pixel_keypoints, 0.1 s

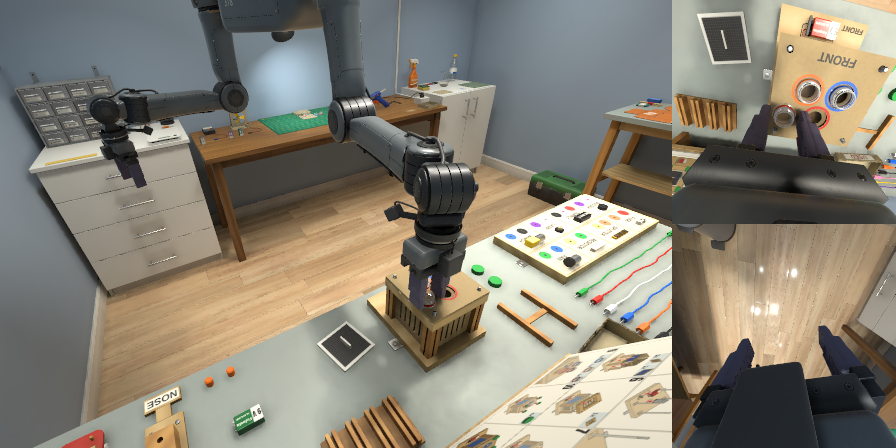R -628 -140 997, 5 84 54, -76 -32 57, 94. L 162 124 570, 5 84 55, 87 -30 39, 39. Base. Camera 565, -5 -84 -54

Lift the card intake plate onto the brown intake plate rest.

R282375500 L599509487612578500568608477 B500500500
